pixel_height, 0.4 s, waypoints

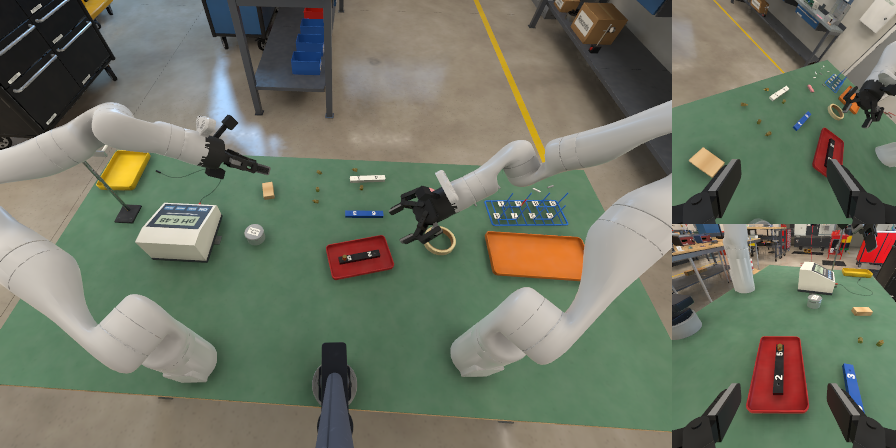R 167 685 454, -82 55 -17, -21 0 98, 85. L -203 593 576, 75 62 24, 58 -43 -70, 85. Camera 814, 0 83 56, 100 0 0

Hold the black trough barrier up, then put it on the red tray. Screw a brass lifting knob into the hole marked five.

done
